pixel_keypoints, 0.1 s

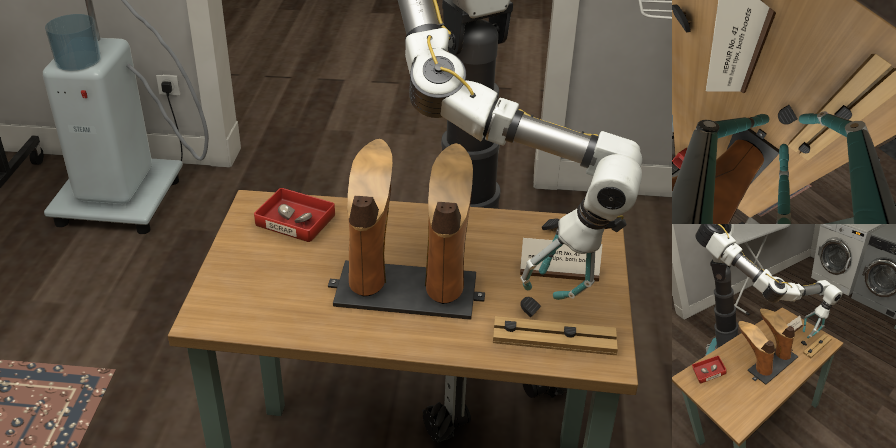R 401 114 1781, -25 62 74, -16 73 -66, 52, tips 0 -33 199, 28 16 199, -28 16 199. Base. Camera 1244, -4 -81 -59

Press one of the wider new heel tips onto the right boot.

R729540506702573506702617506t500500500i501500500m500500500 B500500500
